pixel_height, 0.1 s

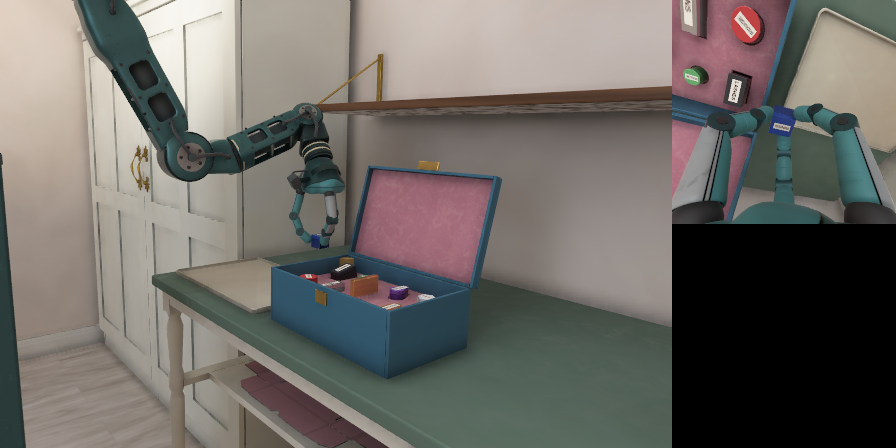R -31 206 1052, -1 100 0, -48 0 88, 28, tips 0 -22 152, 19 11 152, -19 11 152. Base. Camera 349, 0 17 99, 100 -2 0

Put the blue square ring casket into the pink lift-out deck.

R326236153499502499485t500508497i490494495m508495496 B500500500
